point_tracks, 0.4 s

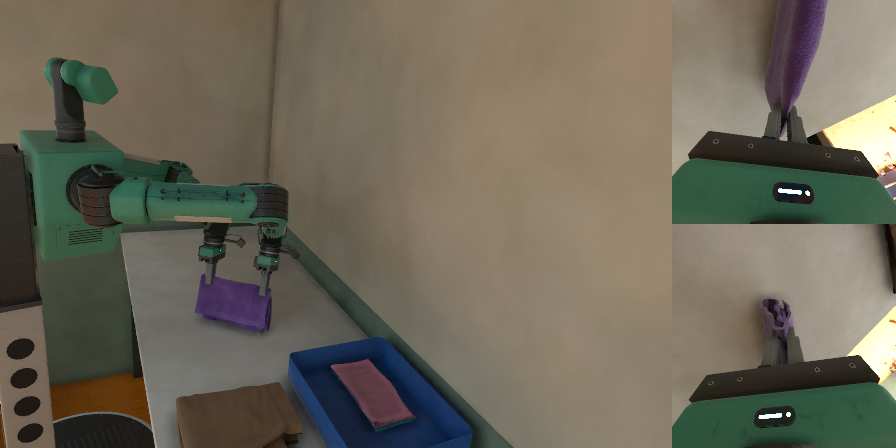R -242 225 1602, -17 99 -2, -13 -4 -99, 10. L -426 190 1632, -14 98 15, -17 13 -98, 10. Base. Camera 889, 11 -94 -32
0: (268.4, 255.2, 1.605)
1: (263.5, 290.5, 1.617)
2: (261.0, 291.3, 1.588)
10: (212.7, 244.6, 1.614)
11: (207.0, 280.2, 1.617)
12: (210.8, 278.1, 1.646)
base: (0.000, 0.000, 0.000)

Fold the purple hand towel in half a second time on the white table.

0: (270.0, 257.0, 1.626)
1: (264.9, 291.9, 1.635)
2: (262.8, 292.6, 1.611)
10: (214.8, 246.7, 1.635)
11: (209.4, 281.6, 1.640)
12: (212.5, 279.9, 1.665)
